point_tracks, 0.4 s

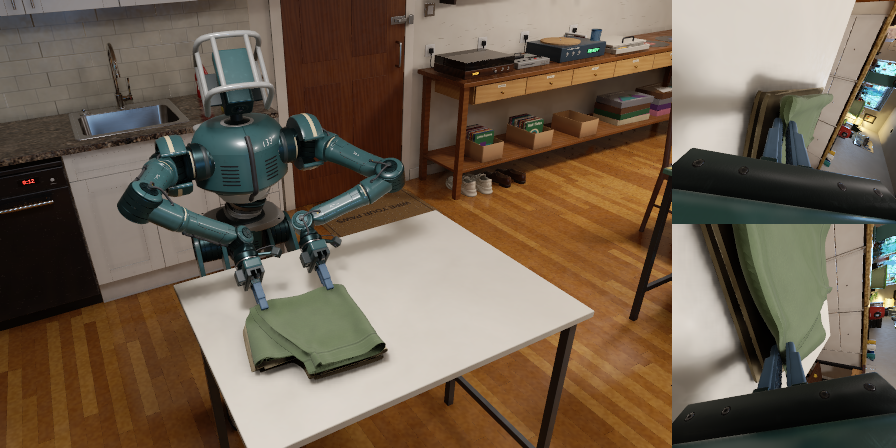R -192 218 1431, 37 85 -38, 23 -48 -85, 8. L -21 173 1502, 36 84 -40, 21 -49 -85, 7. Base. Camera 1722, -3 -88 -47
0: (248.3, 265.5, 1.477)
1: (261.8, 307.2, 1.443)
2: (263.0, 303.5, 1.419)
10: (312.5, 248.2, 1.549)
11: (328.5, 283.5, 1.490)
12: (326.6, 287.3, 1.513)
base: (0.000, 0.000, 0.000)

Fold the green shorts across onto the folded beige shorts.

0: (248.1, 265.9, 1.480)
1: (262.5, 307.0, 1.445)
2: (263.7, 303.5, 1.424)
10: (311.5, 247.6, 1.554)
11: (328.1, 282.7, 1.497)
12: (326.2, 286.2, 1.518)
